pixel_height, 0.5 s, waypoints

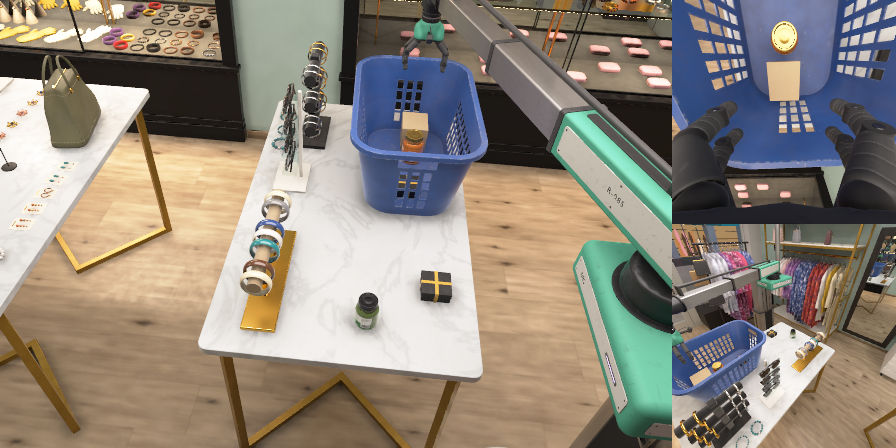R 312 826 1610, 0 100 0, -99 0 11, 103, tips 18 -60 147, 18 59 147, -18 59 147, -18 -60 146. Camera 1135, 2 69 72, 100 -3 0

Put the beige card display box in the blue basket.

R423063312500499499501t500499500i500500500m500500500r500499500
